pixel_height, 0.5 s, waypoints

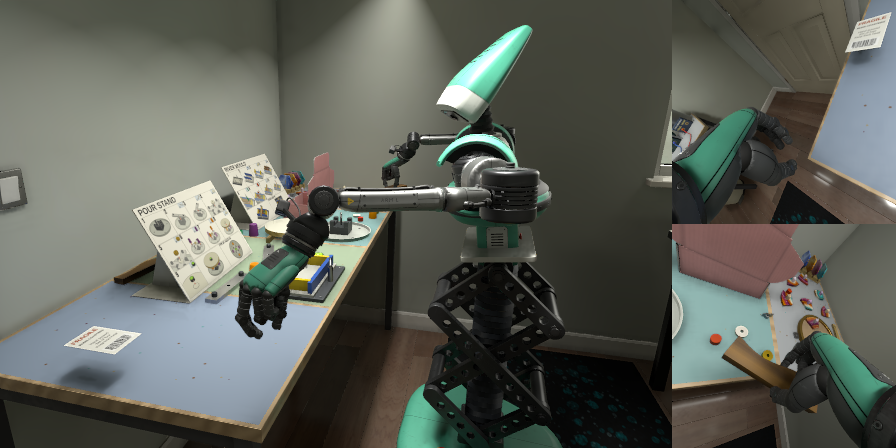R 232 406 1894, 2 100 -2, -65 3 76, 18, tips 15 24 124, 15 69 125, 6 45 63, -10 42 56, -22 42 51. L -115 377 671, 0 100 0, 81 0 59, 22, tips 15 -28 125, 23 -66 126, 6 -66 125, -10 -40 66, -21 -39 60. Base. Camera 546, 0 29 96, 100 0 0

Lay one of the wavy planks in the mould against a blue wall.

R390186137500500500485t501517496i503483496m500500500r500500500l501499500 L266321172500500500501t500500500i500500500m500500500r500500499l500500500 B486601378
